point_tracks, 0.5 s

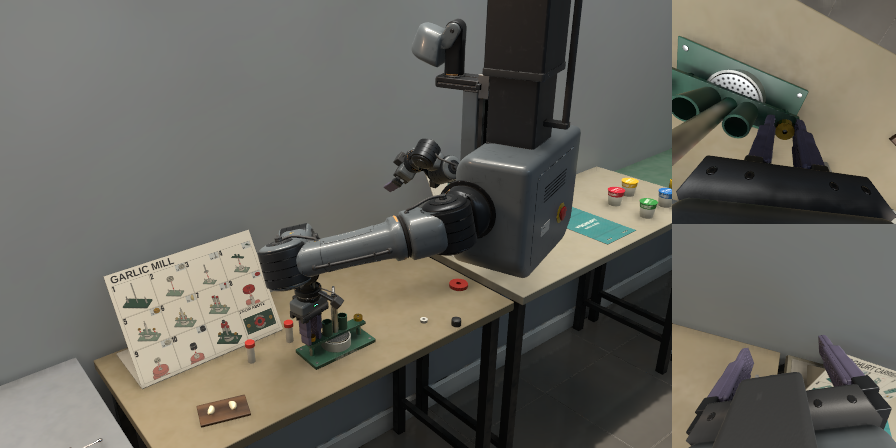R 191 -154 2128, -31 22 92, 50 -79 36, 94. L -65 296 1787, 4 90 43, -67 35 -66, 27. Base. Camera 1919, -4 -90 -43
0: (411.8, 162.3, 2.017)
1: (387.3, 187.9, 2.108)
2: (404.2, 160.2, 2.149)
10: (307.6, 296.5, 1.735)
11: (304.1, 339.5, 1.771)
12: (316.5, 331.4, 1.802)
base: (0.000, 0.000, 0.000)

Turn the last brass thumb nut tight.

0: (411.8, 162.3, 2.017)
1: (387.3, 188.0, 2.108)
2: (404.2, 160.2, 2.149)
10: (307.3, 296.6, 1.735)
11: (306.9, 337.0, 1.781)
12: (313.2, 334.2, 1.791)
